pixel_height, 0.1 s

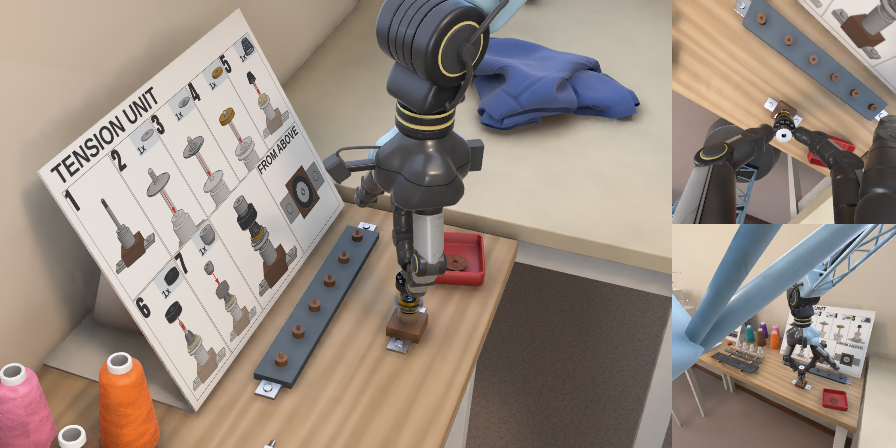R 96 680 886, -1 100 0, -19 0 98, 25, tips 0 -25 176, 30 122 159, 0 23 178, -30 125 157. Camera 778, 1 58 82, 100 -2 0

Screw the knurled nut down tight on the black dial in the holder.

R411263097500455499498t500503500i500503497m500499500r500501500
